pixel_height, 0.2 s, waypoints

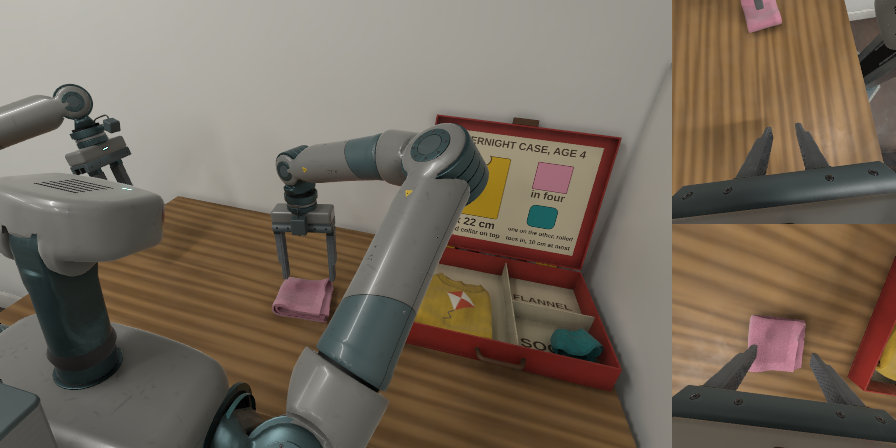R -26 566 799, 12 99 -3, 98 -12 -17, 97. L -457 480 885, 33 94 -10, -27 -1 -96, 42. Base. Camera 651, 3 48 88, 100 -6 0

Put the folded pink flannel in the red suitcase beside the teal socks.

R296275075500500500500 L127211170 B500500500
